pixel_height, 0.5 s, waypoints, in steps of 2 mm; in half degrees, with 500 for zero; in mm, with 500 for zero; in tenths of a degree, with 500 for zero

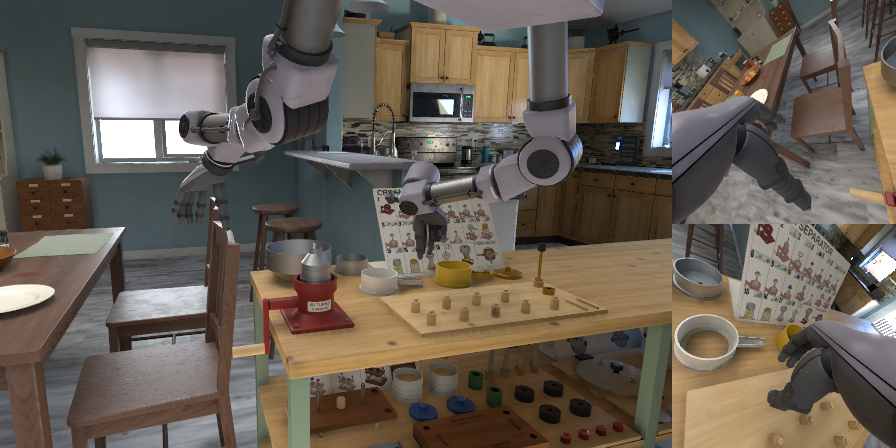R 232 304 1195, -1 100 -2, 43 2 90, 44, tips 15 17 124, 23 76 125, 5 76 125, -11 40 66, -27 38 60. L -281 195 1021, 0 100 0, 77 0 -64, 96, tips 15 12 123, 26 -105 124, 5 -106 125, -16 -106 122, -40 -102 103. Base. Camera 1241, 0 19 98, 100 0 0

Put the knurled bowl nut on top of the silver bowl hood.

R422250469500500500499t500500500i500500500m500500500r500501500l500500500 L209221523500500500500 B576438354
